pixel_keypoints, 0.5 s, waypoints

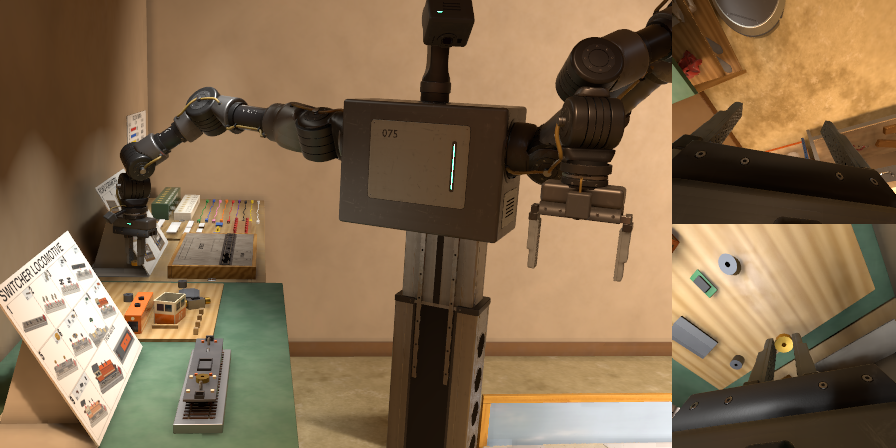R -555 99 1914, -5 98 21, -94 -11 31, 24. L 350 61 1016, -4 98 21, 89 13 -44, 110. Base. Camera 605, 4 -98 -21

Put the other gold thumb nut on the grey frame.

R310500430318567437305568426 L745440500 B500500500
